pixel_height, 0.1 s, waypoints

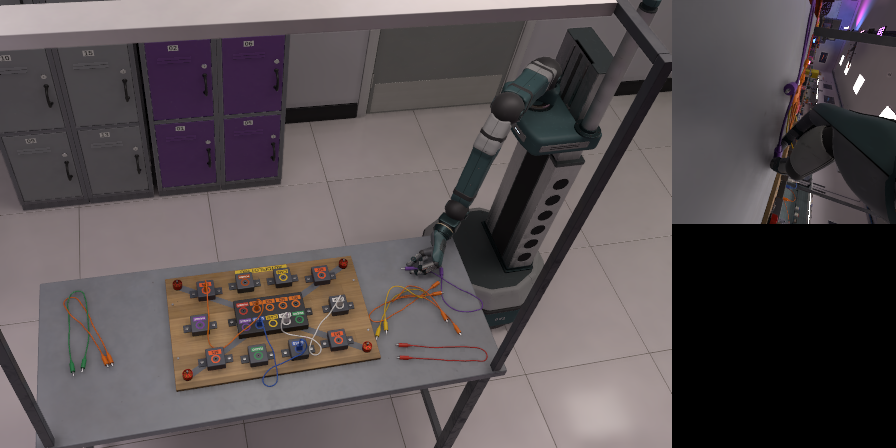R 425 1837 1352, -80 55 -21, 21 -7 -98, 5, tips 12 32 124, 16 59 124, 7 45 63. Base. Camera 1846, 8 77 63, 100 -10 0

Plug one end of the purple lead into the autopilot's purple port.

R411267007500501499497t503505501i500501502m499499511 B500500500
